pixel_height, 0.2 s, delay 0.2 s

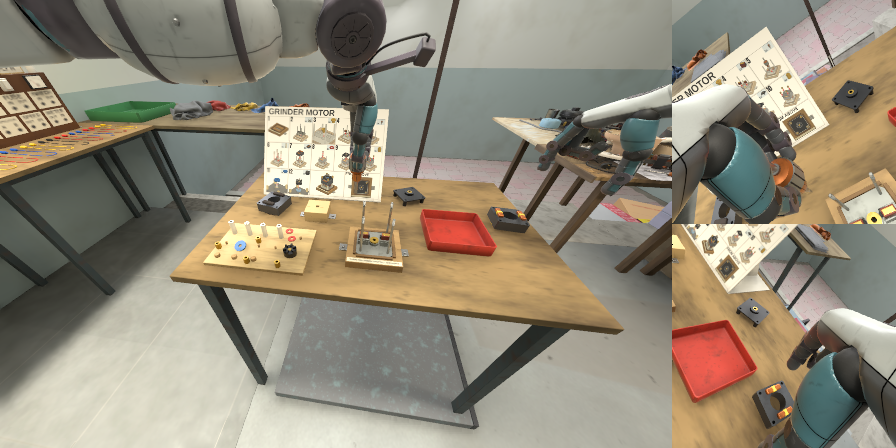R 489 199 425, -1 100 0, -42 0 91, 63, tips 21 1 153, 21 114 155, 9 55 93. L 50 185 475, 0 100 1, -13 1 -99, 30, tips 21 -31 153, 34 -81 155, 9 -83 154. Base. Head 4 38. Camera 419, 0 61 79, 100 0 0

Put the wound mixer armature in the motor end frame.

R575172220500500500499t500500500i500500500m500500499 L384165234499500500485t501488497i499506498m500506498 B500500500
